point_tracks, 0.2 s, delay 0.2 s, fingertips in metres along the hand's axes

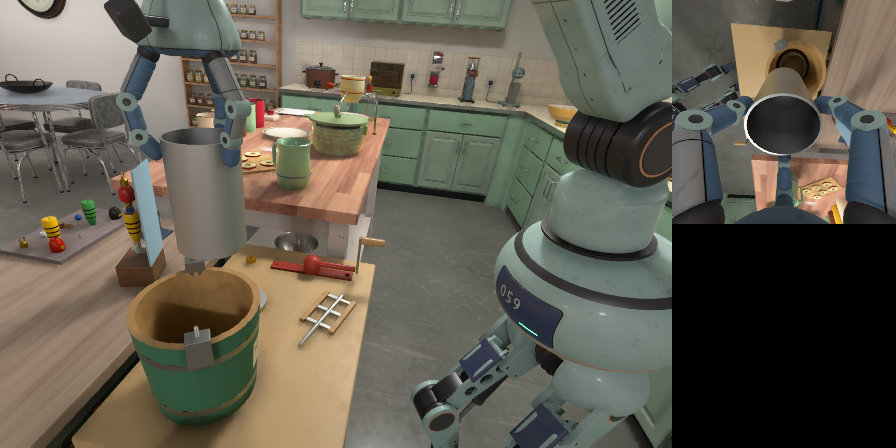R -147 -87 388, -6 89 45, -80 -31 52, 75, tips 0 -46 146, 39 23 146, -38 23 146. Base. Camera 1189, 7 -89 -45
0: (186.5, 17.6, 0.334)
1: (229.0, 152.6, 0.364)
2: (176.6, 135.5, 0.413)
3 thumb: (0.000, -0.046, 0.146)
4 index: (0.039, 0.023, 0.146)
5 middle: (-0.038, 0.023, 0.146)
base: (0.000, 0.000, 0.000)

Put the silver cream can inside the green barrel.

0: (165.6, 70.9, 0.356)
1: (201.0, 193.1, 0.388)
2: (163.2, 174.3, 0.431)
3 thumb: (0.000, -0.022, 0.140)
4 index: (0.011, 0.003, 0.136)
5 middle: (-0.010, 0.006, 0.136)
